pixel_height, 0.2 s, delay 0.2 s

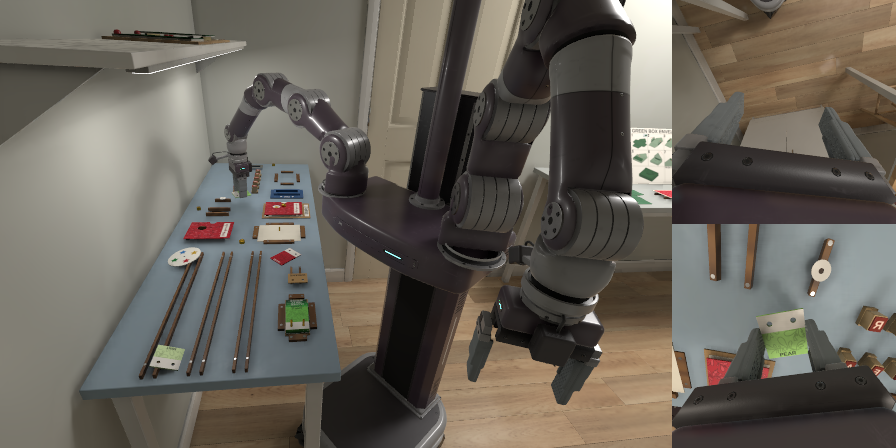R -336 530 1195, -1 100 0, -52 -1 85, 51. L 252 366 285, 0 100 -1, 96 0 -26, 94. Base. Camera 586, 3 48 88, 100 -6 0

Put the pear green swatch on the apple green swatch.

R235194083499482500494 L515377220500500500500 B500500500
